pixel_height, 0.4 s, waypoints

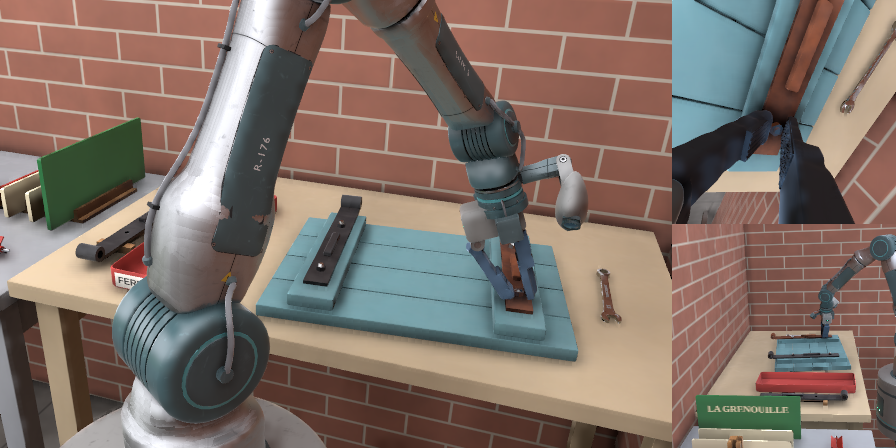R 297 460 823, 36 93 -4, 93 -36 -10, 15. Base. Camera 518, 2 41 91, 100 -4 0

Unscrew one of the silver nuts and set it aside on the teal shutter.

R521292052500500500495 B500500500
